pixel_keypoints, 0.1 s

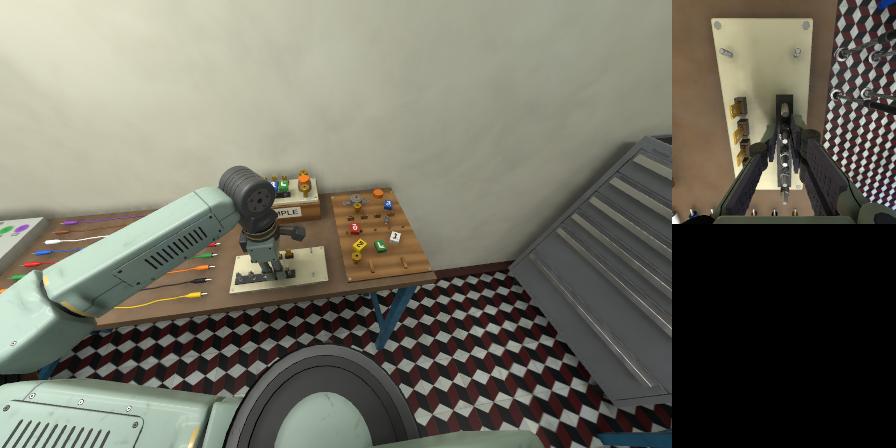R -149 113 555, 0 68 73, 14 72 -68, 16. Base. Head -7 47. Camera 517, 0 -68 -73

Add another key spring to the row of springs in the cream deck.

R428521500440555504439578495 B500500500 E500499
